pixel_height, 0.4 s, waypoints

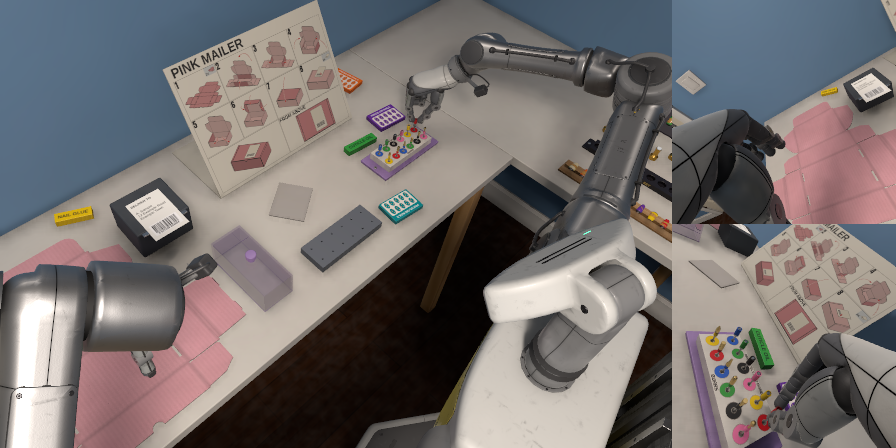R 260 909 1060, -7 100 1, -99 -7 10, 0, tips 17 40 134, 17 59 135, 7 48 68, -11 47 61. L -226 642 318, 0 100 0, 83 0 -56, 104, tips 9 10 133, 25 -112 135, 6 -113 135, -11 -113 131. Camera 977, 5 78 62, 100 -7 0

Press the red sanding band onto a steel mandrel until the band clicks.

R416116068500500500500t500507498i501493497m500499501r500500500 L115333335500500500500
